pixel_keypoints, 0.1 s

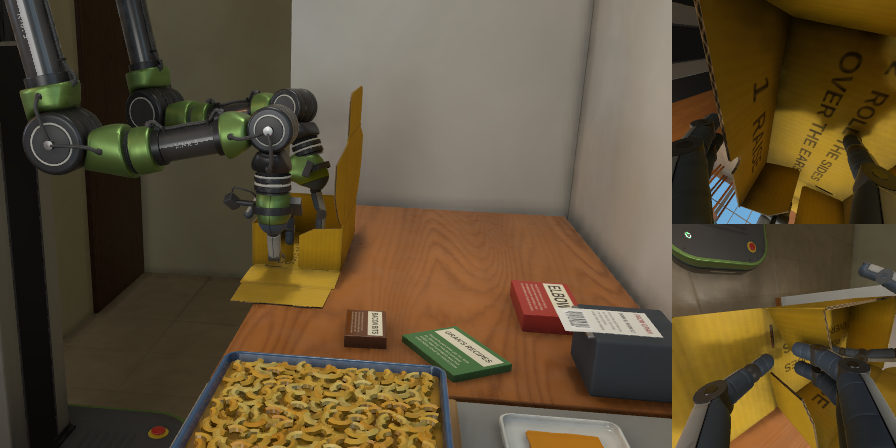R -97 39 1255, 4 60 80, 10 -80 59, 20, tips 0 -20 146, 12 17 146, -12 18 147. L -100 2 1399, -37 93 -3, 93 37 7, 126, tips 0 75 145, 12 -74 147, -12 -74 146. Base. Camera 419, 3 -96 -26

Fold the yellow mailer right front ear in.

R438459523440537518444508521t500500500i500502500m500501500 L472425502478528502414485502t500495502i500500500m500500500 B500500500
